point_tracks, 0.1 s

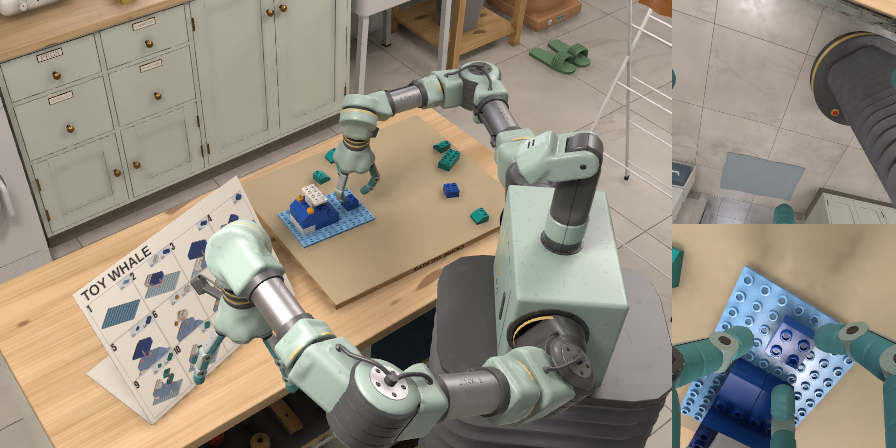R 33 -83 1976, -7 65 76, 50 68 -53, 47, tips 0 -31 147, 28 15 147, -28 15 147. L -134 211 1314, -1 73 68, 10 -68 73, 142, tips 0 82 147, 71 -41 147, -71 -41 147. Base. Camera 2253, 1 -73 -68
0: (353.7, 151.0, 1.885)
1: (342.0, 178.2, 1.994)
2: (356.5, 197.0, 1.958)
3: (0.000, -0.031, 0.147)
4: (0.028, 0.015, 0.147)
5: (-0.028, 0.015, 0.147)
10: (243.8, 307.3, 1.232)
11: (257.8, 318.5, 1.372)
12: (239.6, 401.4, 1.255)
13: (0.000, 0.082, 0.147)
14: (0.071, -0.041, 0.147)
15: (-0.071, -0.041, 0.147)
base: (0.000, 0.000, 0.000)

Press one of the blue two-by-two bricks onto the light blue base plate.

0: (353.3, 151.7, 1.886)
1: (343.5, 179.2, 1.995)
2: (355.0, 196.9, 1.961)
3: (0.000, -0.027, 0.147)
4: (0.024, 0.013, 0.147)
5: (-0.024, 0.013, 0.147)
10: (243.7, 307.2, 1.232)
11: (257.8, 318.4, 1.373)
12: (239.5, 401.3, 1.255)
